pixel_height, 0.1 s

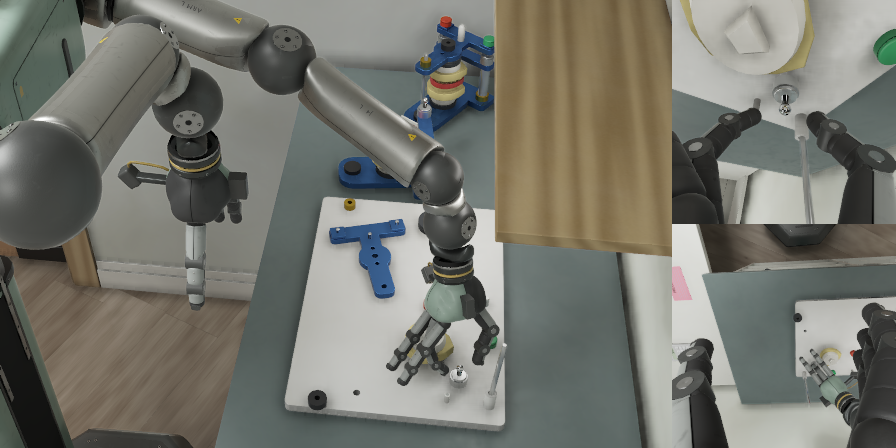R -163 844 821, 0 100 0, 9 0 100, 126, tips 0 -75 145, 23 74 147, 0 74 147, -23 74 147. L 189 1156 889, 12 93 -35, 94 1 33, 40, tips 0 30 145, 23 -103 129, 0 -28 146, -23 -103 129. Base. Camera 1223, 0 70 72, 100 0 0

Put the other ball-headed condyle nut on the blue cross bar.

R207251378500500500500 L459367048500500500501t500501500i500500500m500499500r500500500 B500500500
